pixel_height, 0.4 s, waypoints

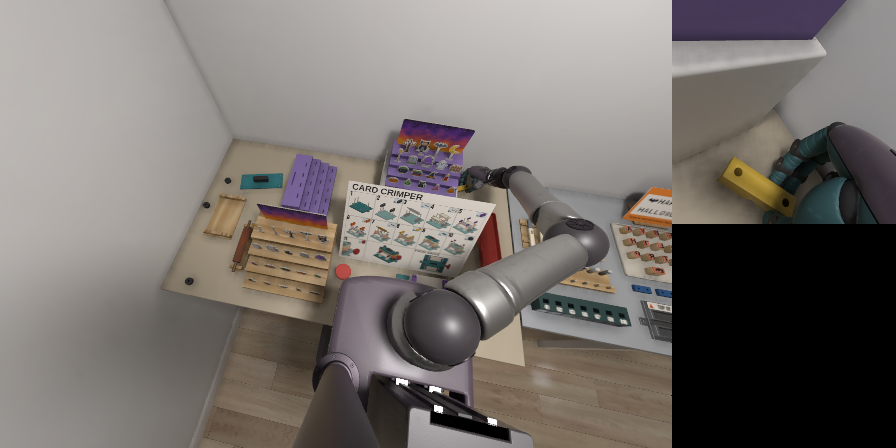R 530 865 577, 0 100 0, -26 0 97, 19, tips 15 29 124, 24 64 125, 6 63 125, -10 40 66, -21 39 59. Base. Camera 881, 0 90 43, 100 0 0

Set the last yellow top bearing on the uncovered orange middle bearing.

R465186016500500500483t500506499i499497499m500497499r500500499l500500500 B500500500
